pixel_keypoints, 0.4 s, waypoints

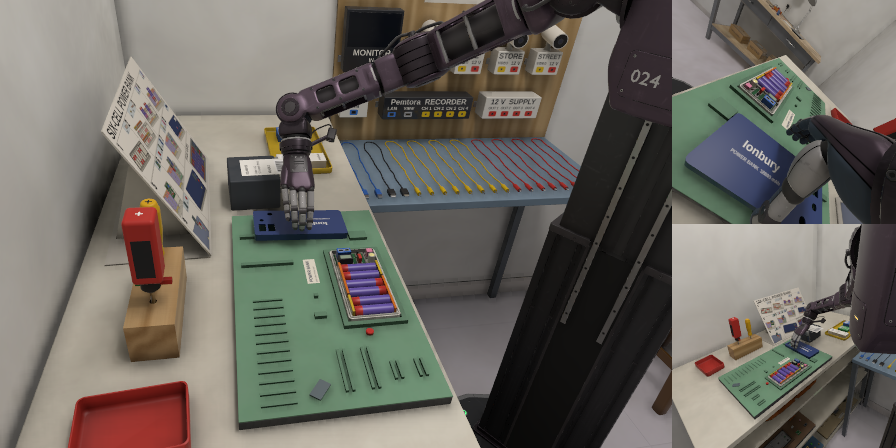R -65 -24 1017, -6 85 52, 16 52 -84, 81, tips 13 -16 100, 18 94 101, 3 95 102, -10 96 98, -23 92 83. Base. Camera 603, 7 -83 -55

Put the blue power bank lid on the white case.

R469401502463463502470501503t500499500i500501500m500501500r500500500l499502498 B500500500
